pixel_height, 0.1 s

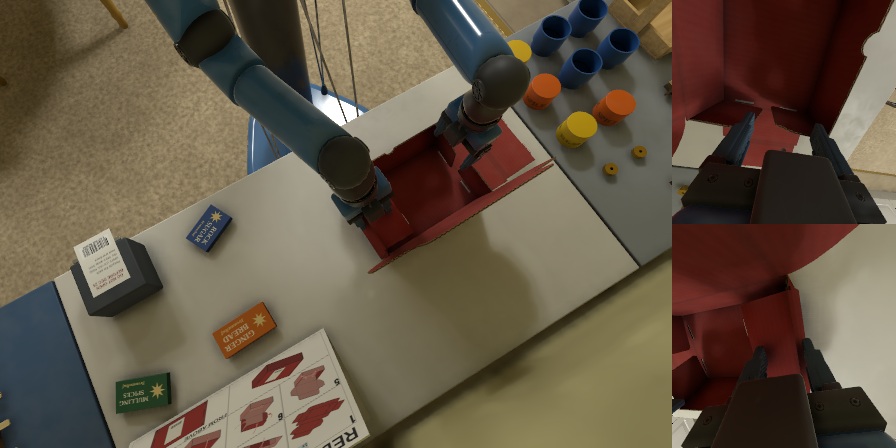R 51 727 218, 24 97 -5, -84 18 -52, 49. L 219 716 356, -3 100 5, -55 -6 83, 77. Base. Camera 804, -3 96 26, 100 3 0

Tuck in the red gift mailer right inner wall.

R371217051488502504491 L453149075500500501501 B500500500
